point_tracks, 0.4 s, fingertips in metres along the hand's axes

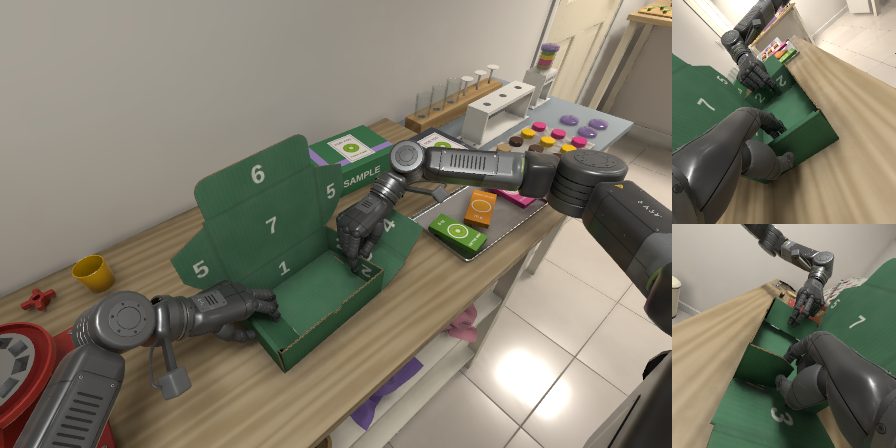R 41 78 699, -15 89 43, -75 18 -63, 0, tips 16 44 119, 22 55 124, 5 41 64, -9 38 58, -20 38 54. L -139 180 593, 19 60 78, -73 62 -30, 31, tips 16 -42 123, 22 -89 126, 5 -88 126, -9 -38 59, -21 -38 54. Base. Camera 585, -4 -71 -70
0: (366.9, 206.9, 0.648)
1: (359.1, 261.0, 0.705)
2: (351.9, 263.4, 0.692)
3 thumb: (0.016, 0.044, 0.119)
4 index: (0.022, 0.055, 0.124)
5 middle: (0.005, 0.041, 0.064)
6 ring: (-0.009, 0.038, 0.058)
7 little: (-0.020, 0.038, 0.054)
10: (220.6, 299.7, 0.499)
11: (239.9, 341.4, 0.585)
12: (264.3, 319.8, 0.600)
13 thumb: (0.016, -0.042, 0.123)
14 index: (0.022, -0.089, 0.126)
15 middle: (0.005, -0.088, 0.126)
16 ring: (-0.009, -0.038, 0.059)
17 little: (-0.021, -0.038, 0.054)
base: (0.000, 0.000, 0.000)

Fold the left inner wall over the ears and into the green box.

0: (365.5, 210.7, 0.658)
1: (359.7, 264.8, 0.712)
2: (352.5, 267.3, 0.700)
3 thumb: (0.019, 0.051, 0.117)
4 index: (0.021, 0.043, 0.118)
5 middle: (0.005, 0.040, 0.064)
6 ring: (-0.010, 0.038, 0.059)
7 little: (-0.020, 0.039, 0.056)
10: (221.2, 298.7, 0.501)
11: (244.6, 336.7, 0.589)
12: (260.8, 322.3, 0.599)
13 thumb: (0.017, -0.051, 0.120)
14 index: (0.022, -0.086, 0.126)
15 middle: (0.004, -0.082, 0.126)
16 ring: (-0.010, -0.038, 0.059)
